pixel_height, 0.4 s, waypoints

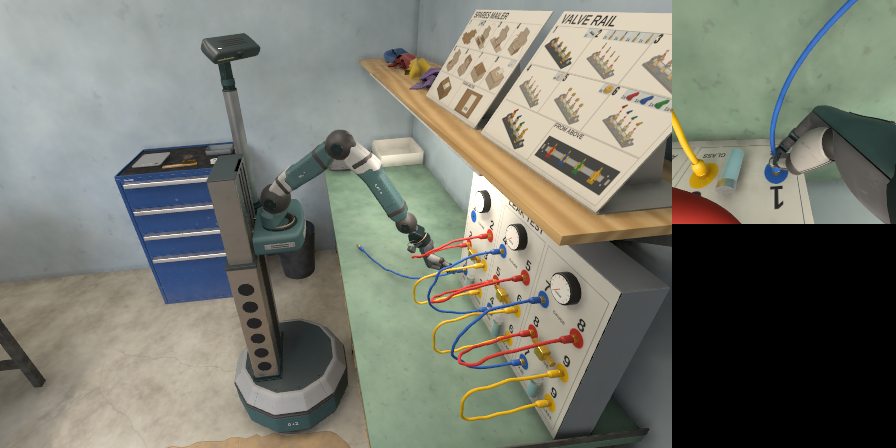R 366 833 1023, 83 25 -51, -4 92 39, 0, tips 16 37 125, 17 54 126, 7 45 62. Base. Camera 909, -3 52 86, 100 6 0

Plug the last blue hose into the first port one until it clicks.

R458267080498500498501t500515495i502485495m500498504 B500500500
